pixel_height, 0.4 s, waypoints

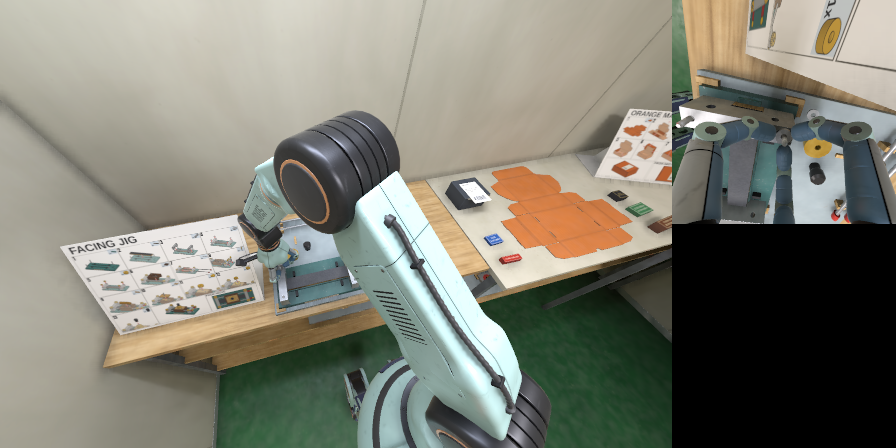R -182 666 333, 0 100 0, 5 0 100, 20, tips 0 -18 132, 15 9 132, -15 9 132. Base. Camera 734, 0 79 61, 100 0 0

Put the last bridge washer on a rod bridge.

R279265080501500500501t500500500i500500500m500500500 B500500500
